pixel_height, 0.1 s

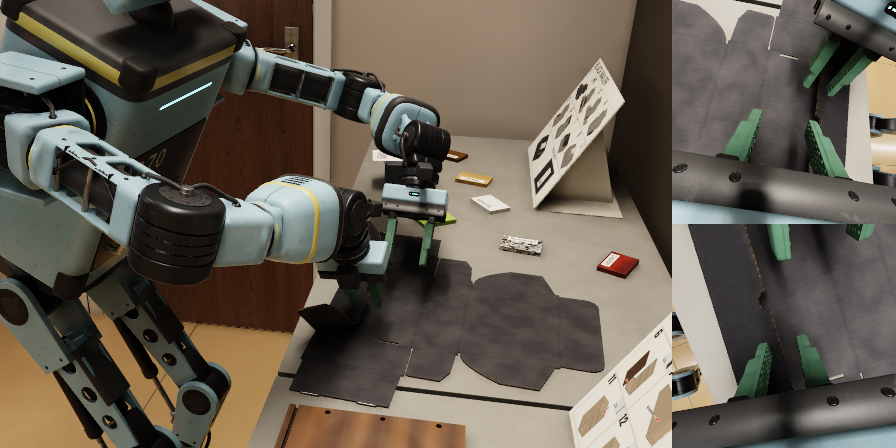R 58 627 1042, 24 92 32, 93 -13 -33, 31. L 128 584 1110, -17 79 -59, -96 0 28, 50. Base. Camera 669, 1 43 90, 100 -1 0

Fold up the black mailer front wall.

R366303031499500499499 L408237110501500500500 B500500500
